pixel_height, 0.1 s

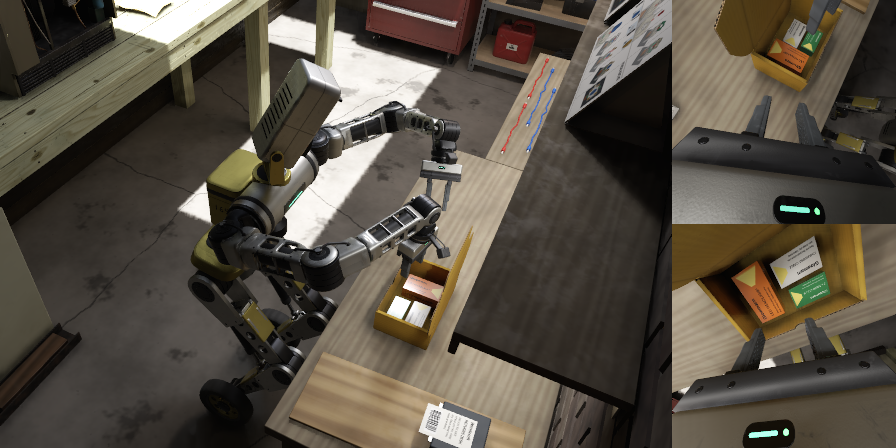R 263 1203 1096, -1 100 5, -64 3 -77, 57. L 340 1160 1285, -8 78 -62, -99 3 17, 35. Base. Camera 1347, 4 70 72, 100 -5 0

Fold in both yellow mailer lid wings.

R407267174507532503495 L443206195506509499500 B500500500
